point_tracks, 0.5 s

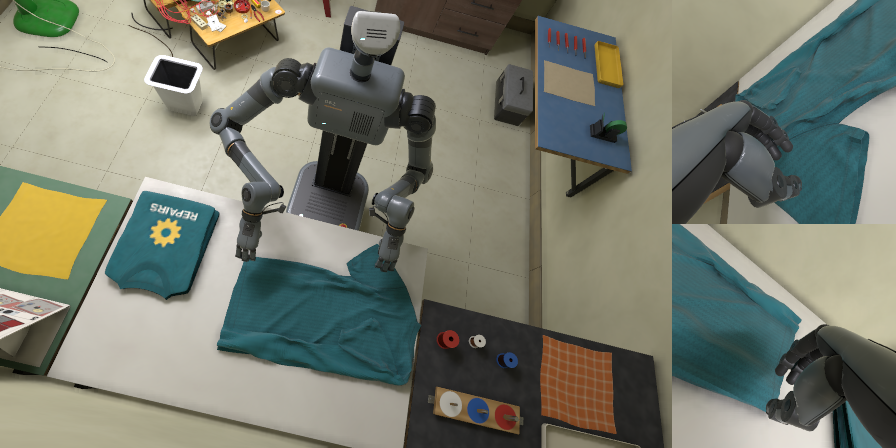R -283 91 1274, -14 48 87, -20 84 -50, 30, tips 17 24 123, 26 70 124, 6 70 125, -15 71 121. L 157 123 1326, -13 41 90, 11 -90 42, 30, tips 17 -23 123, 26 -70 125, 6 -70 124, -15 -70 121. Base. Camera 1324, 13 -38 -92
0: (250.5, 233.6, 1.171)
1: (254.6, 243.3, 1.287)
2: (250.1, 256.0, 1.262)
3: (0.017, 0.024, 0.123)
4: (0.026, 0.070, 0.124)
5: (0.006, 0.070, 0.125)
6: (-0.015, 0.071, 0.121)
10: (387.8, 245.6, 1.217)
11: (379.4, 250.9, 1.336)
12: (378.6, 264.1, 1.315)
13: (0.017, -0.023, 0.123)
14: (0.026, -0.070, 0.125)
15: (0.006, -0.070, 0.124)
16: (-0.015, -0.070, 0.121)
base: (0.000, 0.000, 0.000)

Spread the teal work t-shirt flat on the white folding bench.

0: (251.0, 235.3, 1.181)
1: (255.2, 244.1, 1.298)
2: (250.8, 256.8, 1.274)
5: (0.006, 0.071, 0.125)
10: (389.4, 244.1, 1.234)
11: (382.7, 250.8, 1.353)
12: (377.4, 262.2, 1.330)
13: (0.016, -0.023, 0.123)
14: (0.025, -0.070, 0.125)
16: (-0.014, -0.070, 0.121)
